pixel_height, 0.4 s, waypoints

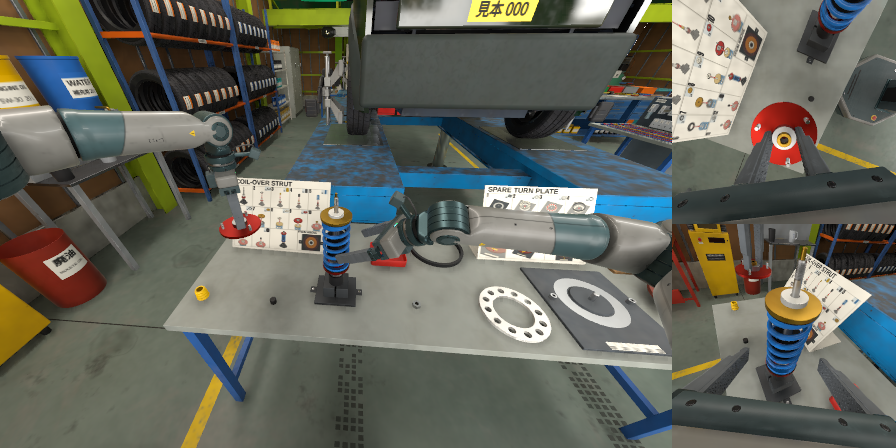R 52 415 469, -63 62 46, 58 0 81, 122. L -288 387 548, 0 100 0, 44 0 -90, 41. Base. Head 0 36. Camera 668, 0 59 81, 100 0 0

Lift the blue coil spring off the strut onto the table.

R334236250501500500500 L246253142500500500487 B500500500
